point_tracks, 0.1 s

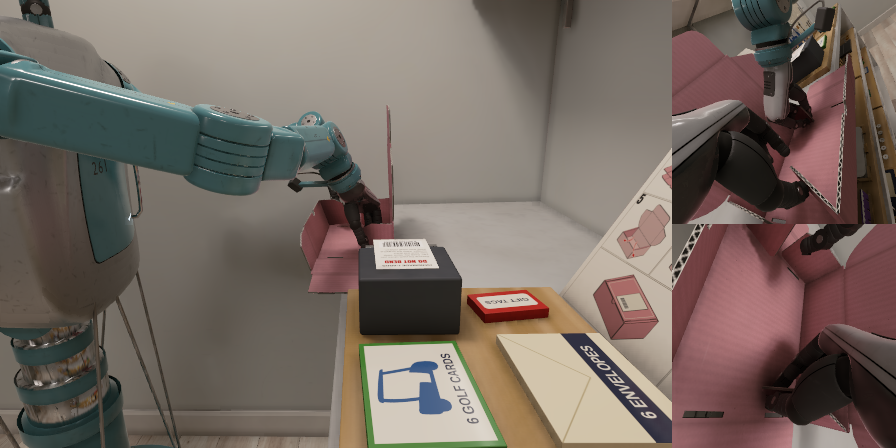R 68 46 837, 19 98 -5, 62 -8 78, 0, tips 14 34 124, 18 45 121, 6 45 63. L 15 -51 967, 19 98 2, -45 7 89, 21, tips 14 -21 124, 15 -72 125, 6 -43 74. Base. Camera 1118, -4 -96 -28
0: (357.6, 186.8, 0.843)
1: (366.6, 246.7, 0.829)
2: (372.2, 245.4, 0.845)
3: (0.014, 0.034, 0.124)
4: (0.018, 0.045, 0.121)
5: (0.006, 0.045, 0.063)
10: (331.9, 148.9, 0.965)
11: (337.6, 201.8, 0.985)
12: (346.0, 199.7, 0.948)
13: (0.014, -0.021, 0.124)
14: (0.015, -0.072, 0.125)
15: (0.006, -0.043, 0.074)
base: (0.000, 0.000, 0.000)

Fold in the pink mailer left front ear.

0: (358.3, 194.3, 0.844)
1: (366.8, 254.3, 0.829)
2: (372.4, 253.0, 0.845)
3: (0.018, 0.063, 0.112)
4: (0.021, 0.030, 0.113)
5: (0.006, 0.045, 0.062)
10: (325.7, 151.4, 0.948)
11: (330.5, 205.1, 0.970)
12: (338.1, 203.8, 0.936)
13: (0.015, -0.024, 0.124)
